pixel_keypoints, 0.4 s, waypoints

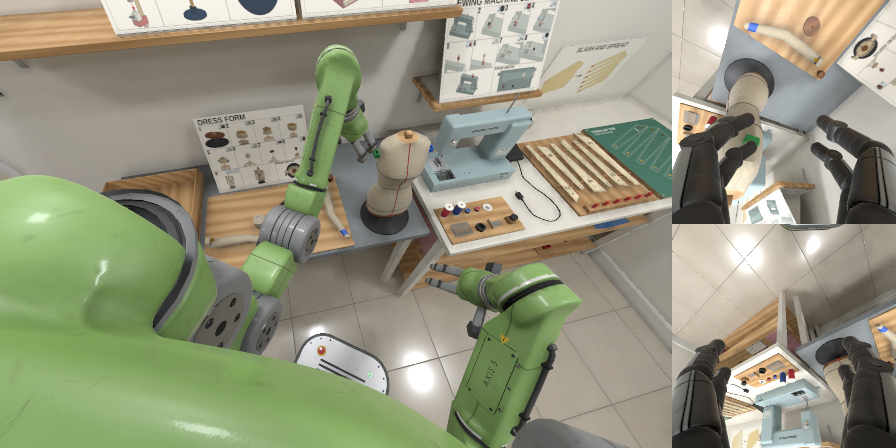R 301 147 567, 15 19 97, -92 -34 21, 126, tips 18 -74 147, 18 74 147, -18 74 147, -18 -74 147. L 51 -222 675, 19 19 96, -68 -68 27, 69, tips 18 44 146, 18 -41 146, -18 -40 147, -18 41 147. Base. Camera 1588, 0 -52 -85

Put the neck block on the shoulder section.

R649597500658610500595573500t500500500i500500500m500500500r500500500 L479376567475400550497413569t500491499i500510499m500509499r500490499 B500500500
